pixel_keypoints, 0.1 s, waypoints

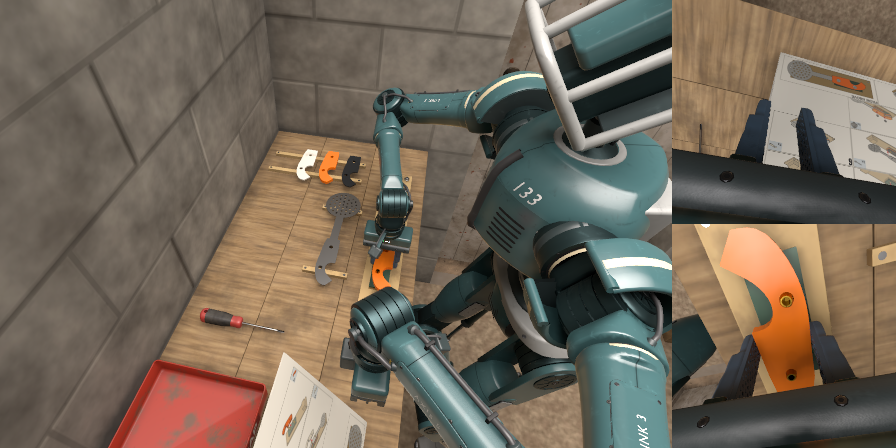R 124 94 1032, 0 67 75, -97 -18 16, 47. L 50 251 631, -2 66 75, -18 73 -66, 26. Base. Camera 878, 1 -66 -75

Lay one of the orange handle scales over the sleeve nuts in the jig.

R551511510557560511536553508 L538687499529757501532713500 B500500500
